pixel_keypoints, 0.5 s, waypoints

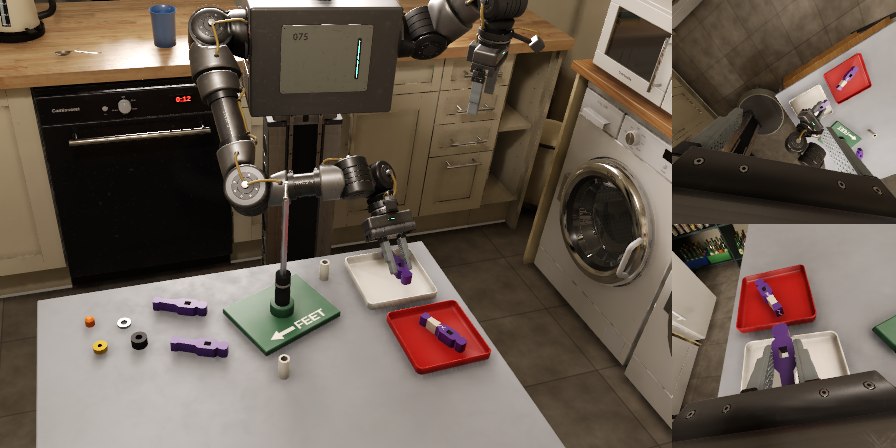R 144 96 1556, 26 95 -18, -91 18 -36, 26. L 307 -266 1468, -7 81 58, -44 50 -74, 110. Camera 1050, 7 -81 -58

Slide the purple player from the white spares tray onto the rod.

R539461448570530456564536459 L655230500
